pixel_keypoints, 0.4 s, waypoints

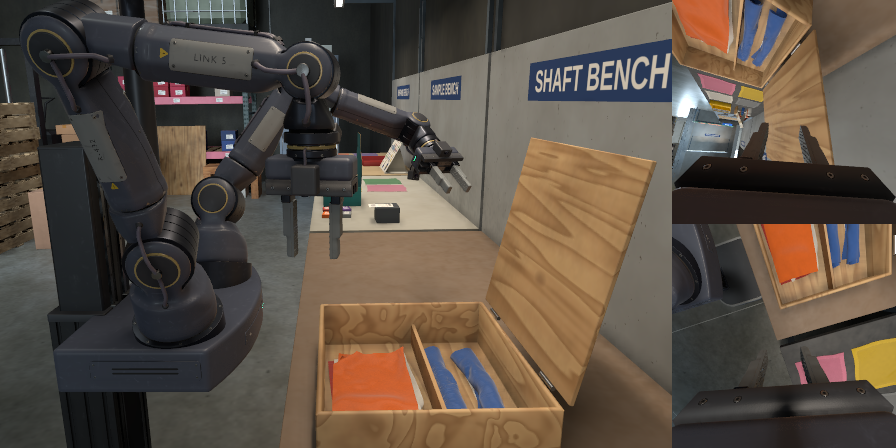R -30 31 696, 1 97 23, 98 4 -19, 46. L 275 -86 1200, 35 69 -63, 91 -8 41, 43. Base. Camera 1374, -1 -97 -23

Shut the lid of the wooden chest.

R475398500 L616397534661414523642410516 B500500500
